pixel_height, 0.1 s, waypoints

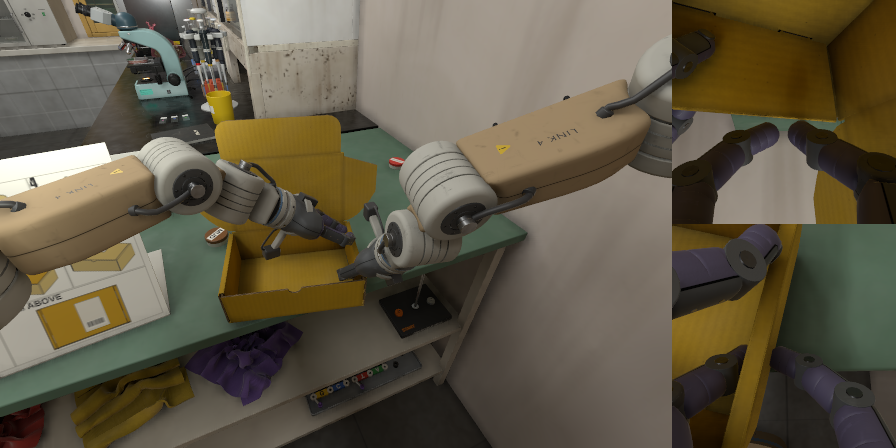R 54 422 396, -19 82 54, 94 0 33, 6, tips 0 -25 145, 0 -3 146. L 15 367 442, 64 64 42, -55 0 84, 5, tips 0 11 146, 0 -11 147. Base. Head -12 38. Camera 463, 0 62 79, 100 0 0

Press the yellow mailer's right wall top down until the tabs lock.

R364270042500500500494t500504499i500495498 L343231097500499501500t500500500i500499501 B500500500 E502500
